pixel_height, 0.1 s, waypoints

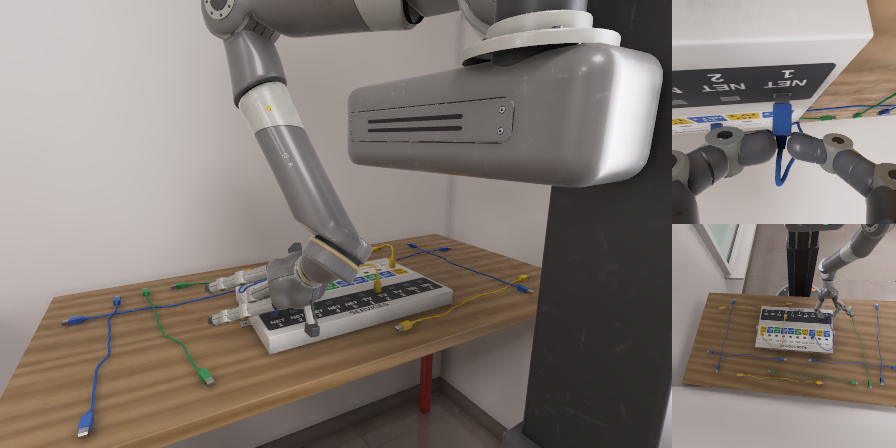R -131 329 719, -47 58 66, -86 -13 -50, 7, tips 0 -18 158, 30 126 156, 0 12 161, -30 126 155. Base. Camera 404, 0 23 97, 100 1 0

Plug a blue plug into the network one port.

R272299073504500495493t500510494i500500500m500487492r500499501 B501500500
